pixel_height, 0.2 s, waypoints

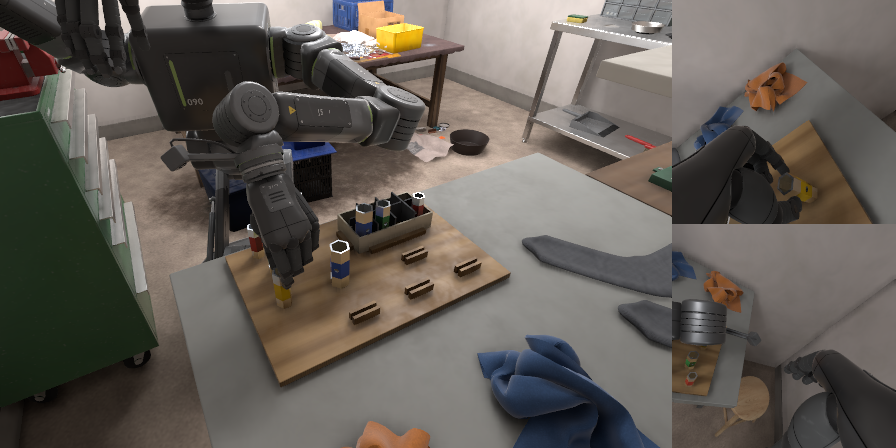R -285 130 556, 0 100 0, 8 0 -100, 96, tips 15 -12 123, 21 106 124, 4 106 125, -13 107 122, -28 104 102. L -86 390 389, 0 100 0, -49 0 87, 15, tips 15 -25 124, 15 -66 125, 6 -44 74, -10 -40 66, -22 -39 60. Camera 467, -1 61 79, 100 2 0

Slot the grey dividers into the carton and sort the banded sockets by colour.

R129052337500500500500 L280272077500500500494t500496500i500505500m500500500r500500500l500500500
